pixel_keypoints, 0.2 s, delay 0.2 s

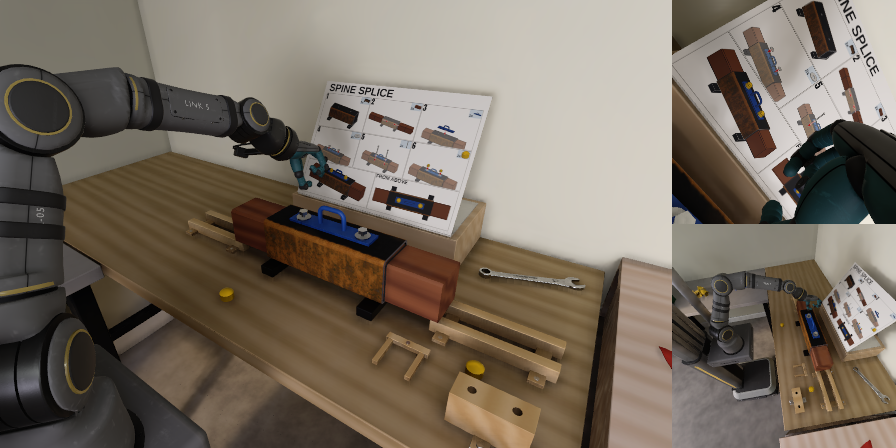R -40 -88 822, 32 81 50, 58 -58 56, 15, tips 14 20 90, 14 59 91, 5 37 62. Base. Camera 1348, -2 -88 -48

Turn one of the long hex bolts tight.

R465357496467448483478437497t500500500i500500500m500500500
